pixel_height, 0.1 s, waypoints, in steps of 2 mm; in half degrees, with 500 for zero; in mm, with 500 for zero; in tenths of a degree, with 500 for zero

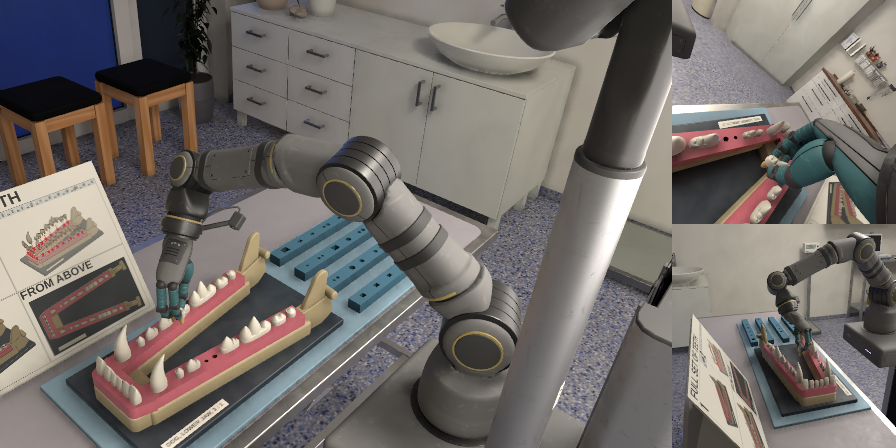R -210 653 743, -2 100 -1, -26 -2 -97, 9, tips 13 28 105, 20 50 106, 6 49 105. Base. Camera 1608, 4 54 84, 100 -7 0

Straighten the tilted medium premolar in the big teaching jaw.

R192322472502425498491t500508498i500497499m500496498 B499500500
